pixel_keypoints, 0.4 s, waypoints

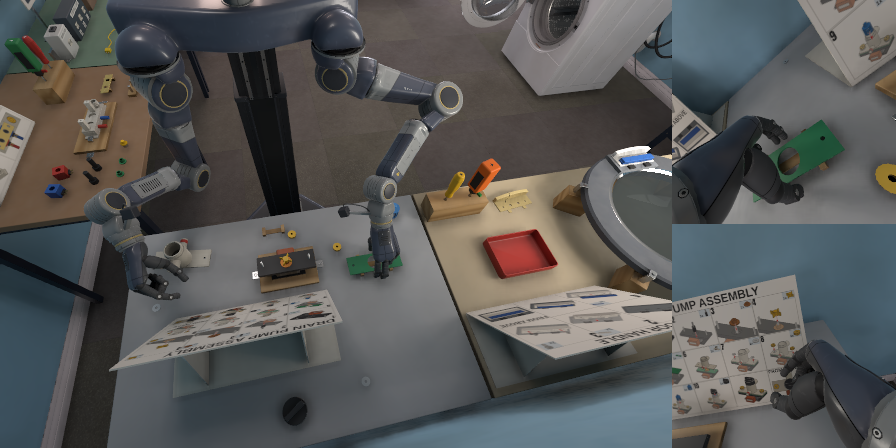R -378 150 724, 70 46 55, -17 85 -50, 15, tips 16 26 124, 15 68 125, 7 43 74, -10 40 66, -21 39 59. L 117 112 913, -3 50 86, -20 -85 49, 72, tips 15 -4 124, 24 -90 126, 6 -91 125, -10 -40 66, -22 -39 60. Base. Camera 863, 3 -50 -86

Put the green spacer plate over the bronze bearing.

R289563500t500500500i501500500m500500500r500500499l500500500 L544527502534535499541572505t500491500i500507500m500508500r500500500l501500500 B500500500
